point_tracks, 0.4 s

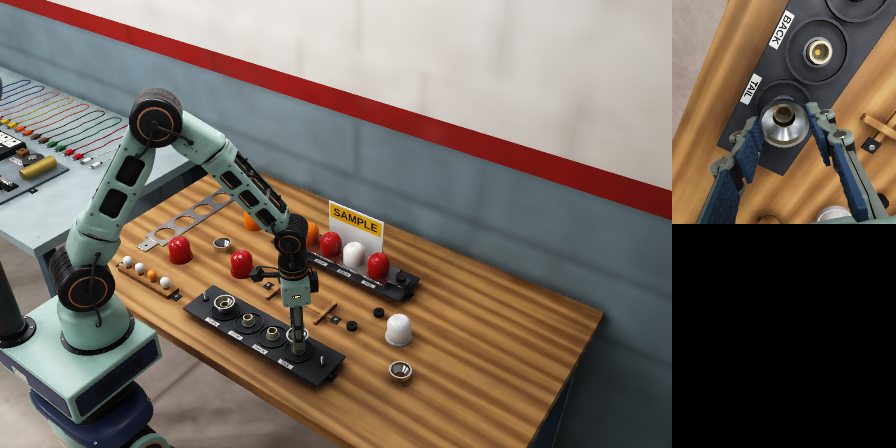R -88 247 1525, 1 81 59, -15 -58 80, 49. Base. Camera 1190, -1 -81 -59
0: (294.0, 292.0, 1.454)
1: (298.0, 342.1, 1.497)
2: (294.8, 320.7, 1.552)
base: (0.000, 0.000, 0.000)

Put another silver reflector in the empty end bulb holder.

0: (294.5, 296.1, 1.460)
1: (298.4, 345.6, 1.504)
2: (295.3, 324.5, 1.558)
